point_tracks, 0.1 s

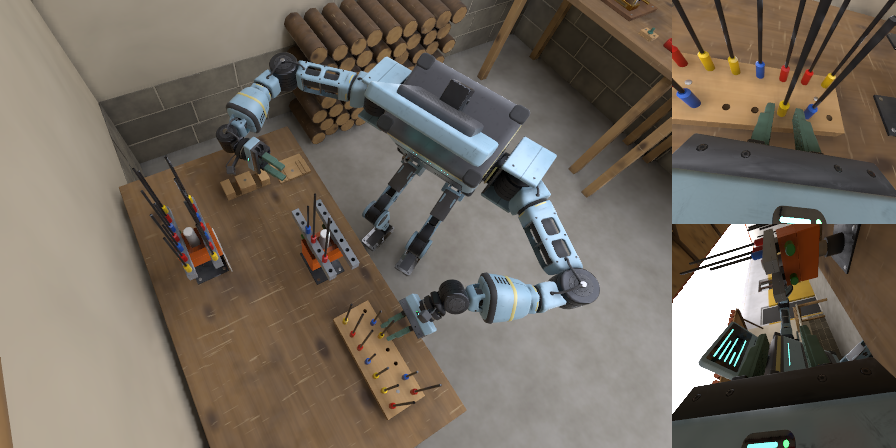R -169 -160 1134, 82 53 -22, -6 46 88, 44. L 148 303 1049, -79 53 30, -39 -82 41, 27. Base. Camera 1876, 7 -46 -88
0: (249.7, 151.4, 1.160)
1: (279.0, 164.3, 1.105)
2: (280.4, 176.6, 1.162)
10: (424.0, 310.8, 1.012)
11: (383.7, 322.4, 1.058)
12: (391.1, 337.9, 1.040)
base: (0.000, 0.000, 0.000)

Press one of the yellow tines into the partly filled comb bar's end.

0: (249.6, 151.5, 1.160)
1: (278.9, 164.4, 1.105)
2: (280.3, 176.7, 1.162)
10: (418.0, 314.4, 1.018)
11: (378.2, 325.9, 1.064)
12: (385.4, 341.3, 1.045)
